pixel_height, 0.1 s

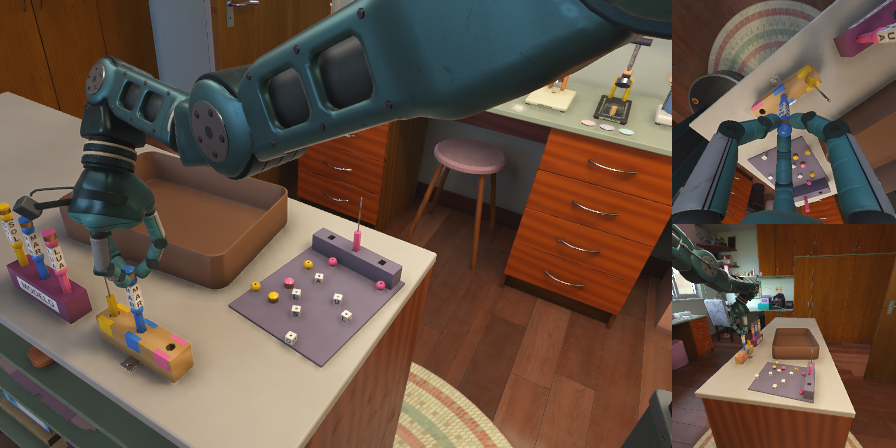R -260 449 522, 0 100 0, 11 0 99, 14, tips 0 -14 153, 14 8 153, -14 8 153. Base. Camera 614, 3 56 83, 100 -6 0

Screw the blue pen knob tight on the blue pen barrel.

R127270164500519500486t500504497i494497496m506497496 B500500500
